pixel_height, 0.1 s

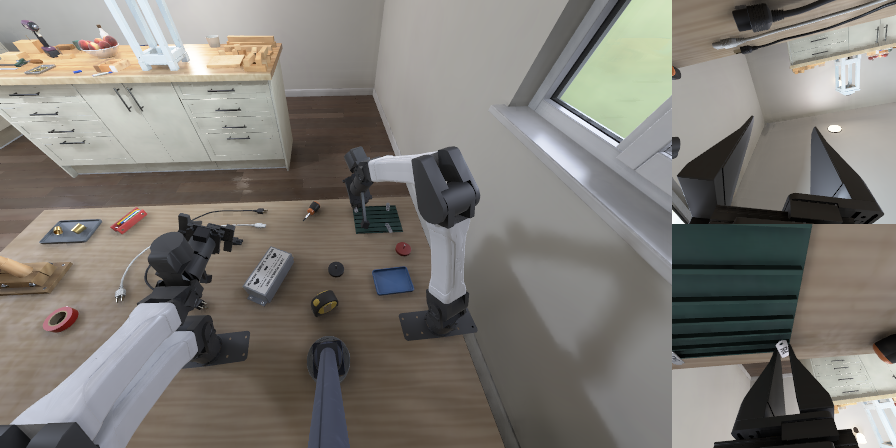R 74 621 586, -14 87 47, -96 -1 -28, 12. L -349 509 398, -4 12 99, -92 -39 1, 75. Camera 640, 0 78 63, 100 0 0

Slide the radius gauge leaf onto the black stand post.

R354206018500500500490
